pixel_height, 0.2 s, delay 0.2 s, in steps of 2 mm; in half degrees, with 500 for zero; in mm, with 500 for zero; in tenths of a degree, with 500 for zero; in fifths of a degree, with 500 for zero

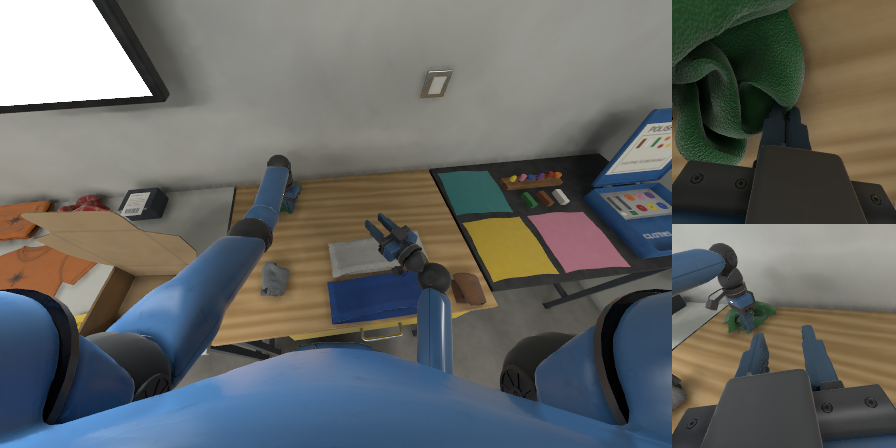R 117 551 380, -53 14 84, 84 0 54, 37. L -193 743 588, 0 100 0, 95 0 -30, 6. Base. Head 0 56. Camera 1563, 0 83 56, 100 0 0

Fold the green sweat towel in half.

R374221505500500500500 L289206412500500500501 B500500500
